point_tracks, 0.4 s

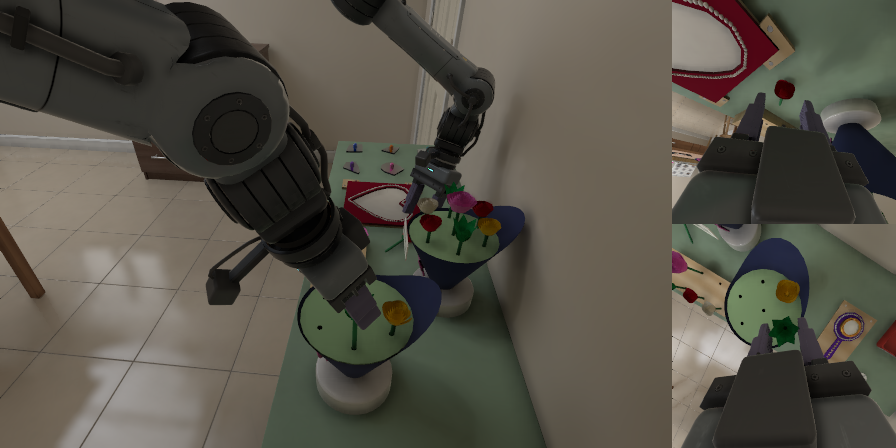R 20 87 434, 35 60 72, 56 48 -68, 39. L 188 -22 879, -32 88 36, 56 48 -68, 51. Base. Camera 559, 0 -82 -58
0: (309.9, 239.6, 0.347)
1: (337.7, 284.8, 0.453)
2: (368.6, 316.7, 0.414)
10: (439.0, 164.6, 0.836)
11: (428.4, 220.8, 0.855)
12: (406.6, 206.3, 0.903)
base: (0.000, 0.000, 0.000)

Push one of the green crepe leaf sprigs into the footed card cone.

0: (310.9, 259.5, 0.361)
1: (338.3, 299.4, 0.466)
2: (366.9, 330.3, 0.428)
10: (439.0, 164.5, 0.836)
11: (428.3, 220.7, 0.855)
12: (406.5, 206.2, 0.904)
